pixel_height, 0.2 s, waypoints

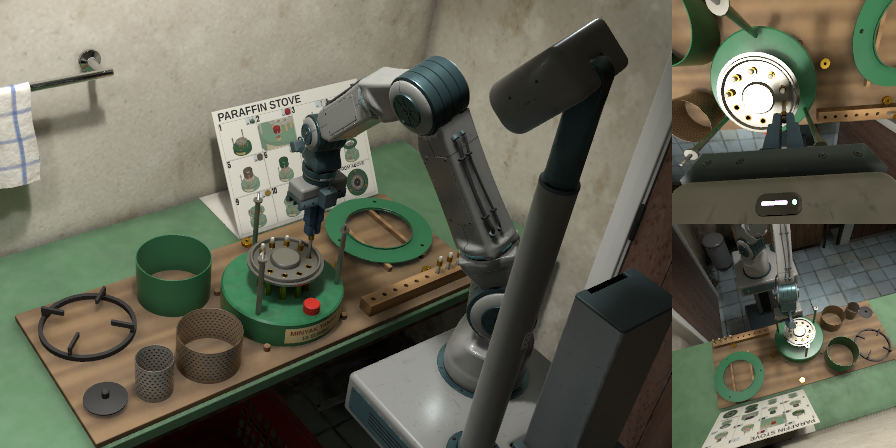R 75 1038 1435, 0 100 0, 80 0 60, 6. Base. Camera 1253, 7 58 81, 99 -12 0

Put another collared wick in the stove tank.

R310235196500500500498 B500500500
